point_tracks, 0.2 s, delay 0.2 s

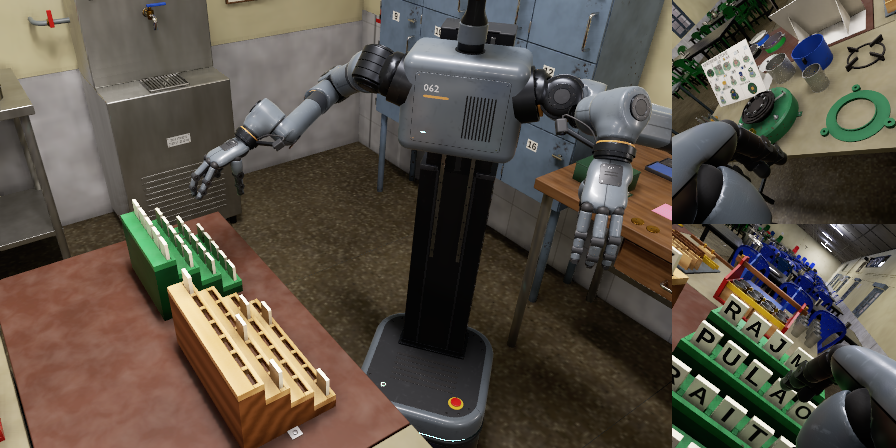R -291 -81 1463, -22 89 41, -80 8 -60, 96, tips 17 -13 122, 29 104 124, 6 107 125, -13 40 67. L 422 24 1002, -1 83 56, 32 -53 79, 96, tips 17 13 122, 29 -106 123, 6 -107 125, -18 -107 121. Camera 954, 1 -83 -56
0: (225.2, 145.5, 1.414)
1: (239.0, 189.7, 1.498)
2: (196.4, 191.7, 1.428)
3: (0.017, -0.013, 0.122)
4: (0.029, 0.104, 0.124)
5: (0.006, 0.107, 0.125)
6: (-0.013, 0.040, 0.067)
10: (600.9, 175.4, 0.935)
11: (581.8, 219.1, 1.048)
12: (582.7, 256.3, 0.956)
13: (0.017, 0.013, 0.122)
14: (0.029, -0.106, 0.123)
15: (0.006, -0.107, 0.125)
16: (-0.018, -0.107, 0.121)

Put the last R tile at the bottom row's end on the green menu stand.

done
